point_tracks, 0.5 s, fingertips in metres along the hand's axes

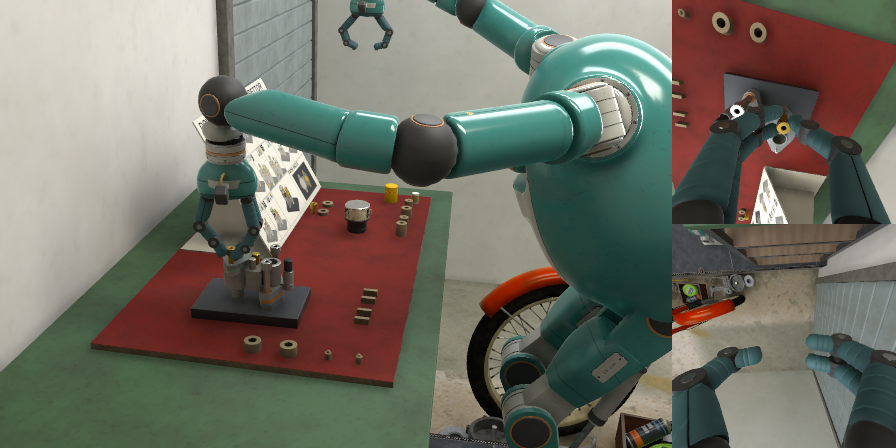R 78 -460 1902, -3 92 39, -98 -9 15, 42, tips 0 -30 129, 12 29 130, -12 29 130. L -166 37 1131, -2 92 40, -100 -3 1, 7, tips 0 13 145, 12 -10 145, -12 -13 146. Base. Camera 610, 2 -92 -39
0: (366.4, 1.5, 1.855)
1: (376.2, 49.4, 1.897)
2: (352.8, 48.1, 1.906)
3 thumb: (0.000, -0.030, 0.129)
4 index: (0.012, 0.029, 0.130)
5 middle: (-0.012, 0.029, 0.130)
10: (225.8, 174.6, 1.084)
11: (220.3, 246.6, 1.131)
12: (237.8, 247.1, 1.131)
13 thumb: (0.000, 0.013, 0.145)
14 index: (0.012, -0.010, 0.145)
15 middle: (-0.012, -0.013, 0.146)
base: (0.000, 0.000, 0.000)

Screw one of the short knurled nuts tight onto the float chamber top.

0: (366.5, 1.5, 1.855)
1: (376.2, 49.4, 1.897)
2: (352.9, 48.1, 1.906)
10: (223.7, 173.4, 1.087)
11: (224.6, 242.5, 1.145)
12: (228.8, 249.0, 1.123)
13 thumb: (0.000, 0.012, 0.145)
14 index: (0.012, -0.011, 0.146)
15 middle: (-0.012, -0.012, 0.146)
